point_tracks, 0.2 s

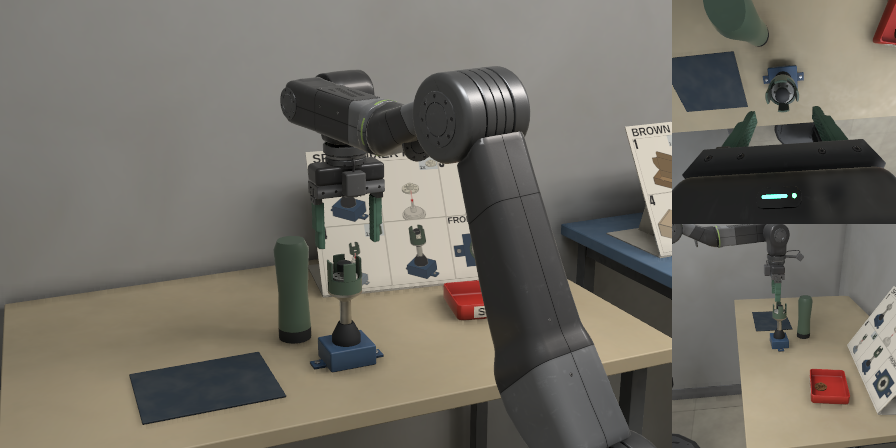R 19 20 1372, 3 96 29, 94 -12 31, 80. Base. Camera 645, -3 -96 -29
0: (344.9, 162.0, 1.337)
1: (316.6, 239.8, 1.357)
2: (376.1, 231.9, 1.387)
base: (0.000, 0.000, 0.000)

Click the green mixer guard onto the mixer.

0: (351.7, 154.9, 1.313)
1: (322.9, 234.3, 1.332)
2: (383.3, 226.3, 1.363)
